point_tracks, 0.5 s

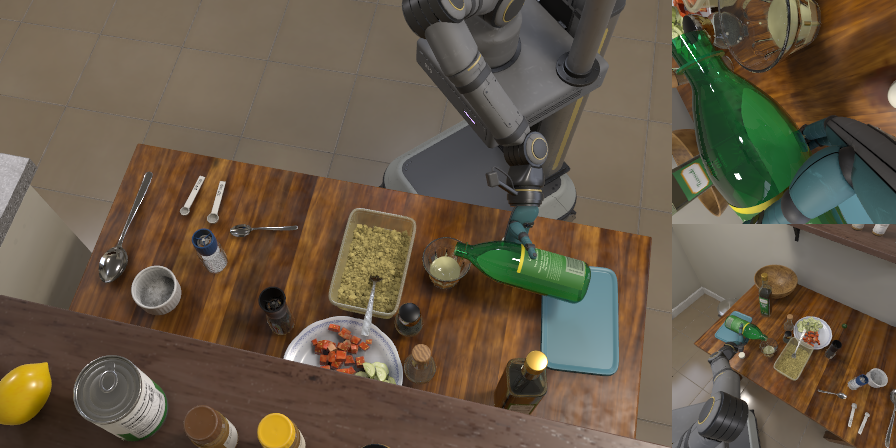R 336 78 1358, 9 79 -61, -14 61 78, 70, tips 12 -3 105, 18 78 105, 3 79 105. Camera 1398, -7 -44 -90
0: (508.0, 214.1, 1.431)
1: (531.6, 251.8, 1.323)
2: (514.8, 280.4, 1.393)
3: (0.012, -0.003, 0.105)
4: (0.018, 0.078, 0.105)
5: (0.003, 0.079, 0.105)

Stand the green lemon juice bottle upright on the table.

0: (507.4, 207.8, 1.395)
1: (541.6, 255.2, 1.310)
2: (513.0, 275.0, 1.363)
3: (0.014, 0.034, 0.104)
4: (0.017, 0.050, 0.102)
5: (0.004, 0.062, 0.103)
